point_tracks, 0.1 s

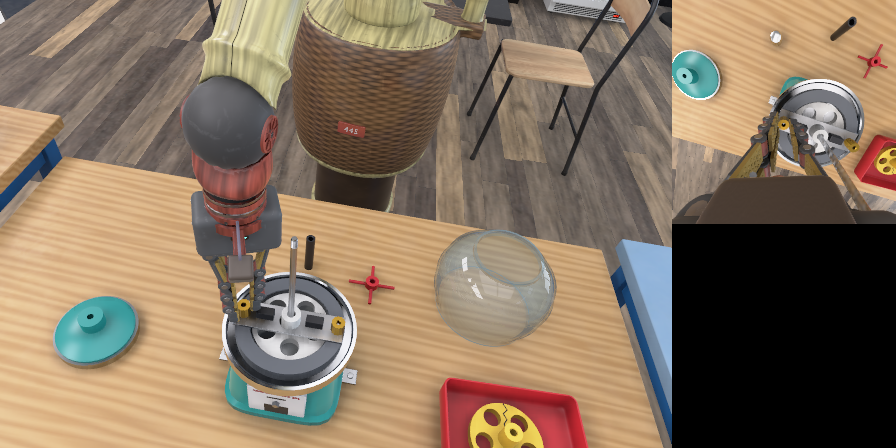R -122 99 630, -10 68 72, 97 -11 23, 16. Base. Camera 1422, 9 -68 -73
0: (237.8, 237.6, 0.543)
1: (228.7, 299.6, 0.626)
2: (256.3, 295.7, 0.634)
base: (0.000, 0.000, 0.000)

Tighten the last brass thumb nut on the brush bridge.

0: (236.9, 237.6, 0.542)
1: (222.2, 295.4, 0.629)
2: (261.0, 299.5, 0.630)
